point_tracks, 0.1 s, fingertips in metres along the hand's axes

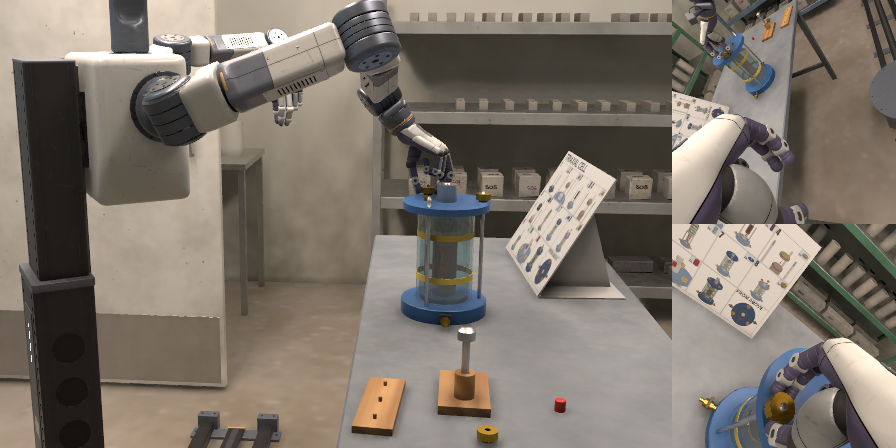R 193 -77 1768, 0 97 23, 100 2 -6, 23, tips 13 27 124, 24 64 125, 7 65 126, -10 40 63, -21 39 57. L -149 -281 2273, -1 97 23, -37 -21 90, 39, tips 15 -20 125, 23 -73 125, 7 -74 125, -10 -40 66, -21 -39 59. Base. Camera 577, 0 -97 -23
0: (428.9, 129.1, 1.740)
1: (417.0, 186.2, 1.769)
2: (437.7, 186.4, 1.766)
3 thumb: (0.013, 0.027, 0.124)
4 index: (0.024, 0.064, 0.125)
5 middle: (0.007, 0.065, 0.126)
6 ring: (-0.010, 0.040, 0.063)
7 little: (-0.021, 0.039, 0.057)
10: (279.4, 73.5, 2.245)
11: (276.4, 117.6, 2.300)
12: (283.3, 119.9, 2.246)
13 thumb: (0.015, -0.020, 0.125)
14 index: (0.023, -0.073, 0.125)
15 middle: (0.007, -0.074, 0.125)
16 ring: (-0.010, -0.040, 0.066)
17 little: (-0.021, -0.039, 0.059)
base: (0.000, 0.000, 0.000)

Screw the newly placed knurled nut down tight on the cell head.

0: (429.0, 129.0, 1.739)
1: (420.9, 186.2, 1.767)
2: (434.2, 186.3, 1.766)
3 thumb: (0.018, 0.042, 0.120)
4 index: (0.023, 0.057, 0.123)
5 middle: (0.006, 0.057, 0.123)
6 ring: (-0.010, 0.040, 0.060)
7 little: (-0.020, 0.040, 0.055)
10: (279.3, 73.3, 2.245)
11: (276.4, 117.4, 2.299)
12: (283.2, 119.7, 2.246)
14 index: (0.023, -0.074, 0.125)
17 little: (-0.021, -0.039, 0.058)
